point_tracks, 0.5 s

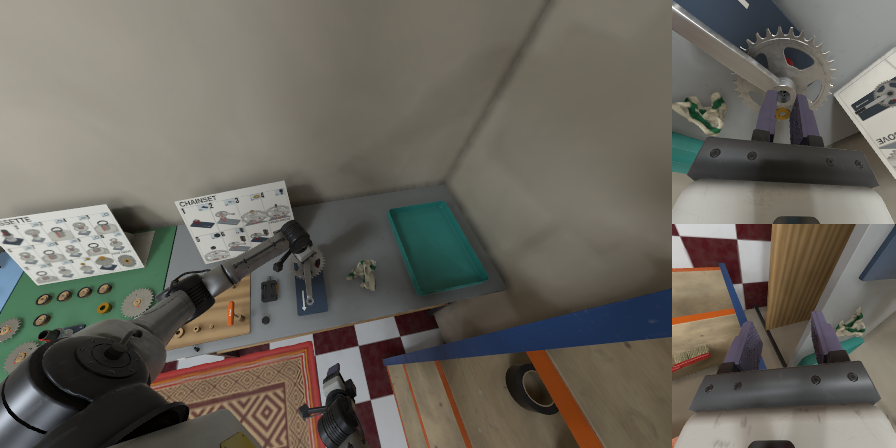R 12 484 711, 4 8 100, -50 -86 9, 60. L -130 126 874, 1 53 85, -65 -64 41, 19. Base. Head 35 57. Camera 949, 0 -54 -84
0: (337.5, 406.0, 0.591)
1: (345.2, 390.1, 0.707)
2: (332.3, 366.6, 0.714)
10: (296.4, 241.5, 0.772)
11: (298.1, 252.5, 0.882)
12: (304.2, 259.6, 0.866)
base: (0.000, 0.000, 0.000)
head: (0.619, 0.999)

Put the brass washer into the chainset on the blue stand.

10: (297.1, 244.2, 0.791)
11: (298.9, 254.9, 0.900)
12: (304.5, 261.5, 0.885)
head: (0.621, 1.000)
